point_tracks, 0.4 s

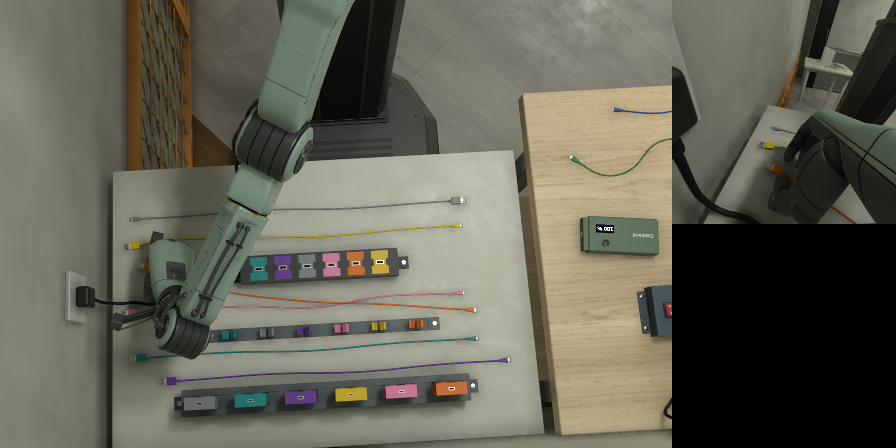R -353 87 1411, -43 15 89, 7 -98 19, 9, tips 22 37 128, 23 77 130, 8 53 89, -14 49 79. Base. Camera 2269, 0 -20 -98
0: (164.0, 262.2, 1.304)
1: (149.2, 276.0, 1.408)
2: (151.0, 260.8, 1.414)
3: (0.022, 0.037, 0.128)
4: (0.023, 0.077, 0.130)
5: (0.008, 0.053, 0.089)
6: (-0.014, 0.049, 0.079)
base: (0.000, 0.000, 0.000)

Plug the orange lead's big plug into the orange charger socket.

0: (162.5, 264.8, 1.303)
1: (147.8, 278.7, 1.407)
2: (149.5, 263.4, 1.413)
3: (0.022, 0.036, 0.128)
4: (0.024, 0.077, 0.130)
